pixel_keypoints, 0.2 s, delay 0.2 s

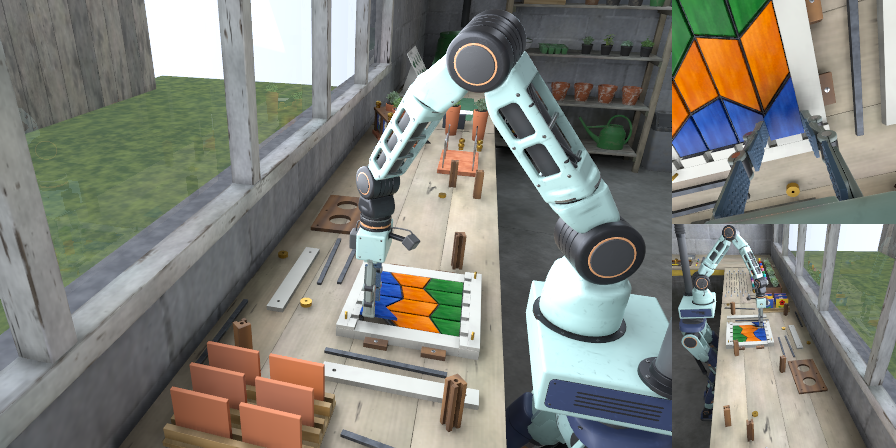R 79 167 1145, -1 90 43, -25 41 -87, 51. Base. Camera 708, 1 -90 -43

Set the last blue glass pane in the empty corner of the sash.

R536550507537609504531633510 B500500500
